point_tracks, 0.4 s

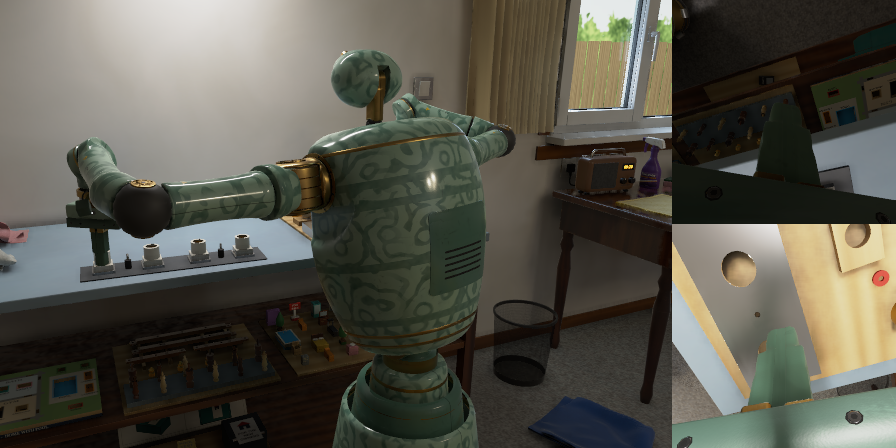R 213 -148 1828, -1 96 28, -32 -26 91, 0. L -488 74 1220, -2 96 27, -99 -5 11, 0. Base. Camera 522, 1 -96 -28
0: (404.8, 137.1, 1.795)
1: (404.5, 176.2, 1.819)
2: (401.8, 174.9, 1.837)
10: (95.5, 202.4, 1.187)
11: (96.5, 258.0, 1.221)
12: (105.6, 258.5, 1.219)
base: (0.000, 0.000, 0.000)

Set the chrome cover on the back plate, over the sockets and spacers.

0: (414.8, 140.6, 1.801)
1: (413.5, 179.6, 1.823)
2: (412.8, 178.3, 1.843)
10: (145.1, 192.2, 1.278)
11: (146.8, 243.4, 1.317)
12: (152.0, 245.2, 1.305)
